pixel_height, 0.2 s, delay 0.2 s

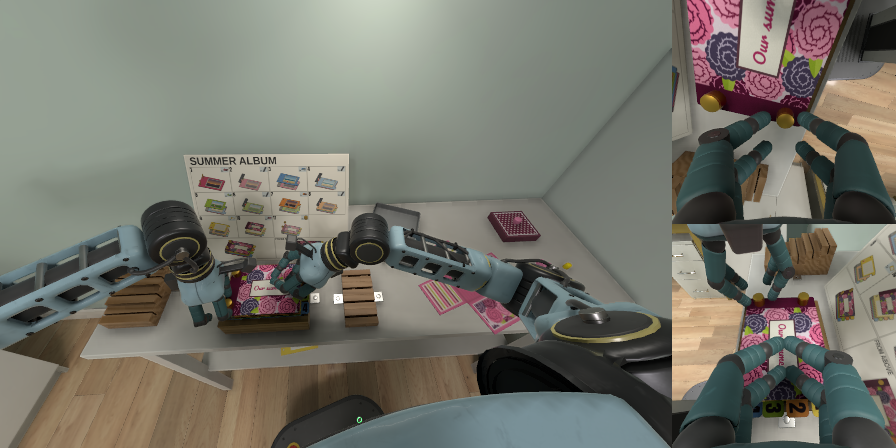R -113 465 248, -77 64 -2, -2 0 100, 0, tips 18 -6 130, 19 7 130, -19 8 130, -19 -5 130. L -238 474 201, -9 100 -3, 29 0 -96, 27, tips 19 22 131, 19 -21 131, -19 -21 131, -19 21 131. Base. Head -20 49. Camera 565, 0 75 66, 100 0 0

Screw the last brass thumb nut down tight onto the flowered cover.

R282280098t500501500i500497499m500497499r500503499 L221309090500382500501t500501500i500500500m500500500r500500500 B500500500
